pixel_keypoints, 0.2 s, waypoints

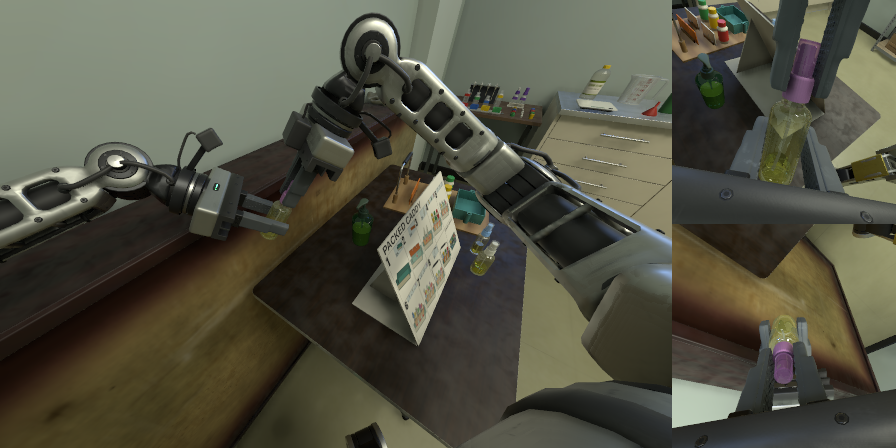R -73 -48 356, -52 69 50, 29 70 -65, 19. L -97 -7 387, 84 28 47, 18 67 -72, 32. Base. Head -19 41. Camera 526, 0 -75 -66

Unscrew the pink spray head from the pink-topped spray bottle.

R491351498450448474457460527 L367457496443499528443488470 B500500501
